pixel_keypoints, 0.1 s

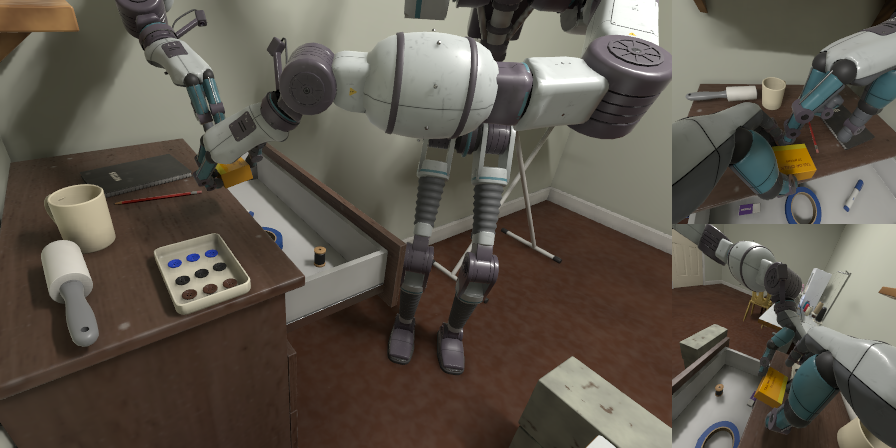R -230 -180 732, 23 84 49, 50 33 -80, 58, tips 22 4 154, 22 112 155, 8 54 93. L -193 -107 727, -22 33 92, 84 -41 35, 52, tips 21 -23 153, 30 -95 155, 6 -96 154. Camera 557, 4 -85 -52

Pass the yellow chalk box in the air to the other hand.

R355261497376356496386364496t500500500i500500500m500500500 L396359492412403490384420497t500491499i500505499m500503499
